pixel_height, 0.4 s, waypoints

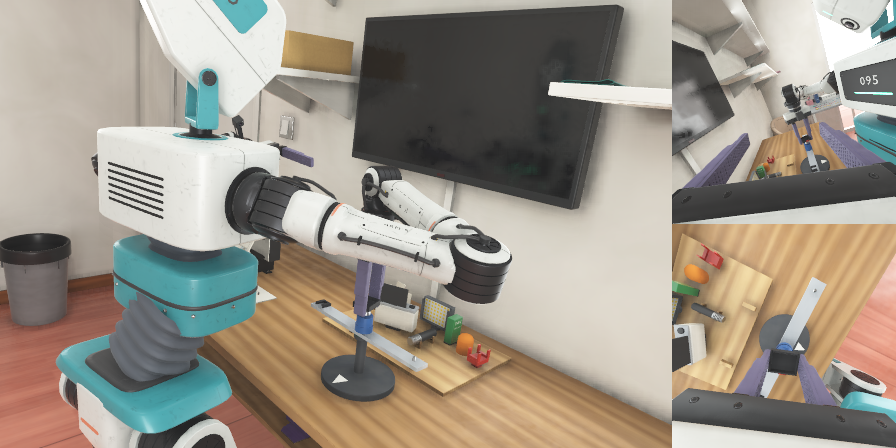R 105 424 959, 0 100 1, -53 1 -85, 48. L -101 203 1244, 69 7 -72, -72 20 -67, 128. Base. Camera 600, 2 26 97, 100 -9 0

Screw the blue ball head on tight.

R366304176500525500490 L287167397500500500500 B500500500
